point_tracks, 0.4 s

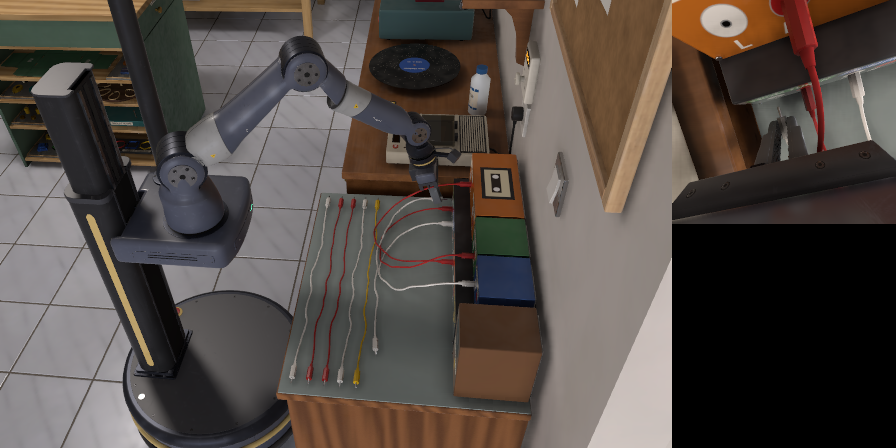R 268 -73 1698, 35 71 61, -13 68 -72, 12. Base. Camera 1154, -5 -73 -68
0: (423.9, 160.7, 1.625)
1: (435.9, 191.8, 1.709)
2: (435.8, 199.5, 1.686)
base: (0.000, 0.000, 0.000)

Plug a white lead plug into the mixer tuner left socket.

0: (429.3, 160.0, 1.621)
1: (440.6, 192.7, 1.702)
2: (440.6, 197.5, 1.687)
